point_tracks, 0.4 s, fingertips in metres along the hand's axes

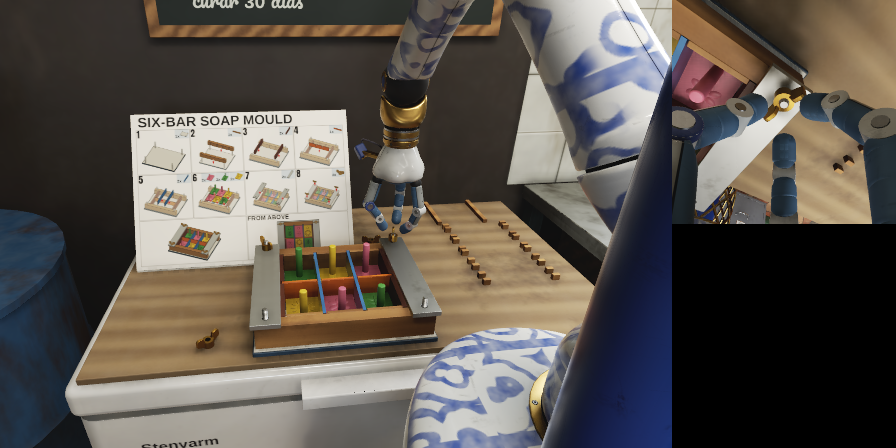R 108 -4 816, 0 89 46, 97 -11 22, 27, tips 0 -22 147, 18 11 147, -18 11 147. Base. Camera 1336, 1 -89 -46
0: (398.3, 159.0, 0.760)
1: (381.8, 222.4, 0.810)
2: (405.5, 219.5, 0.821)
3 thumb: (0.000, -0.022, 0.147)
4 index: (0.018, 0.011, 0.147)
5 middle: (-0.018, 0.011, 0.147)
base: (0.000, 0.000, 0.000)

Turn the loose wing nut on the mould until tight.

0: (399.2, 158.6, 0.760)
1: (390.7, 226.0, 0.797)
2: (398.0, 215.3, 0.836)
4 index: (0.018, 0.010, 0.147)
5 middle: (-0.019, 0.011, 0.147)
